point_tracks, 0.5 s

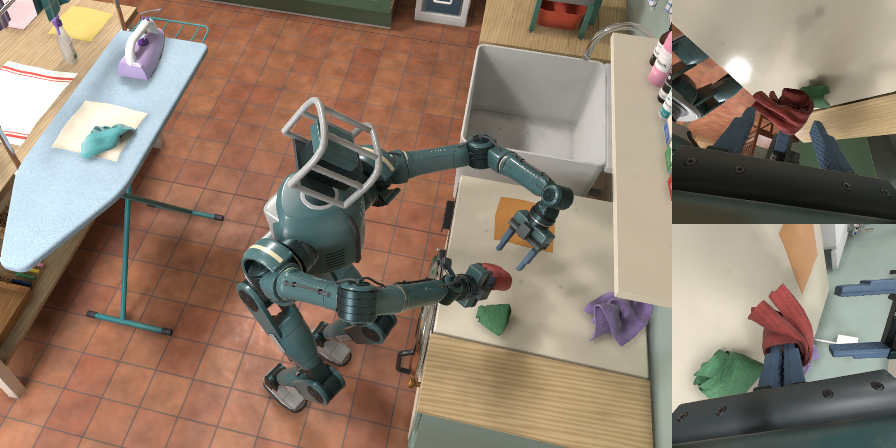R 426 157 1786, 72 -4 70, 35 -85 -40, 3. L 472 87 1778, -44 75 49, 55 66 -51, 69. Base. Camera 2458, 0 -61 -79
0: (466.5, 285.4, 1.702)
1: (490.0, 284.4, 1.791)
2: (493.9, 277.3, 1.781)
10: (536.1, 221.9, 1.718)
11: (521.3, 266.8, 1.755)
12: (498.7, 244.2, 1.800)
base: (0.000, 0.000, 0.000)

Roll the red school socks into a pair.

0: (466.4, 285.4, 1.702)
1: (490.3, 283.9, 1.790)
2: (493.6, 277.8, 1.782)
10: (532.1, 230.1, 1.727)
11: (519.2, 276.3, 1.760)
12: (493.5, 250.3, 1.812)
